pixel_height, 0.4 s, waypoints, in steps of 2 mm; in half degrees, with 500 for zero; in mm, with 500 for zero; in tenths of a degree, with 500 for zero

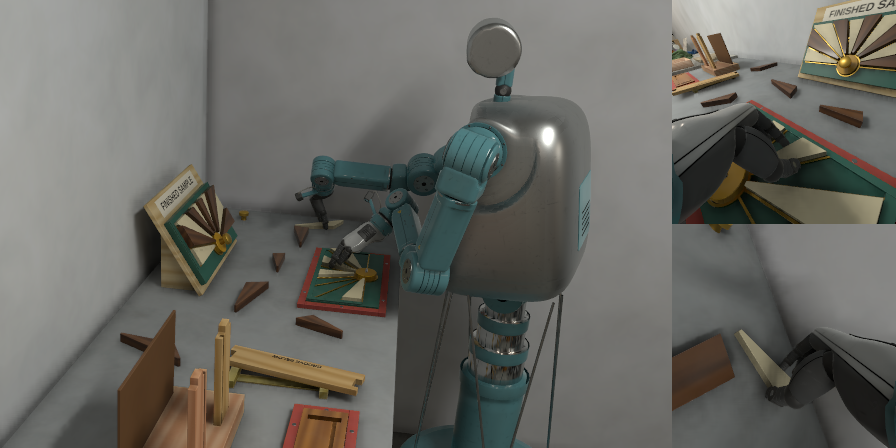R 15 753 2123, 28 96 8, -29 0 96, 18, tips 15 23 124, 15 68 126, 6 44 74. L 56 737 1778, -46 84 28, 52 0 85, 11, tips 16 -29 124, 16 -66 125, 7 -44 67. Base. Camera 1529, 2 34 94, 100 -7 0

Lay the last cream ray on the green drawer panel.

R322221388500500500484t501511498i502489497m500500495 L336261395499500499502t500501500i500498500m500500499 B500500500
